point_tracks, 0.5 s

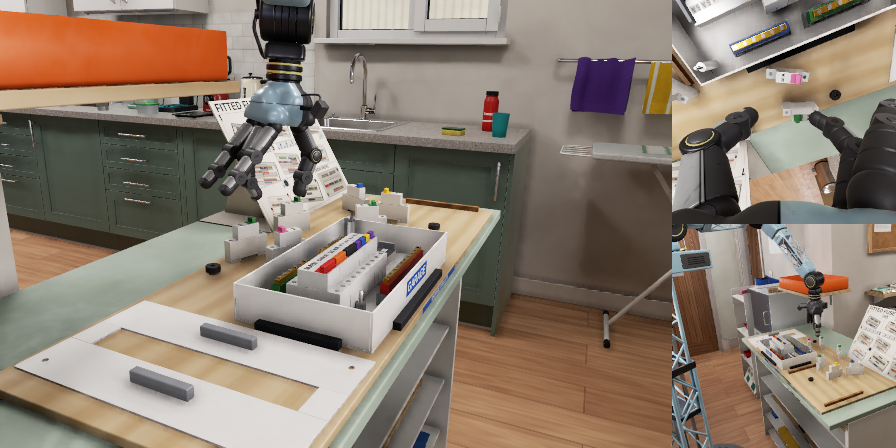R -100 -65 943, -8 97 24, -73 10 -67, 70, tips 0 -48 176, 30 122 160, 0 45 178, -30 122 159. Camera 352, 2 -96 -29
0: (281.1, 114.6, 0.915)
1: (297.7, 183.6, 0.973)
2: (255.8, 186.7, 0.913)
3: (0.000, -0.048, 0.176)
4: (0.030, 0.122, 0.160)
5: (0.000, 0.045, 0.178)
6: (-0.030, 0.122, 0.159)

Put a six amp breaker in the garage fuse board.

0: (247.9, 125.5, 0.917)
1: (265.1, 193.9, 0.976)
2: (222.3, 197.4, 0.913)
4: (0.030, 0.125, 0.157)
6: (-0.030, 0.126, 0.156)
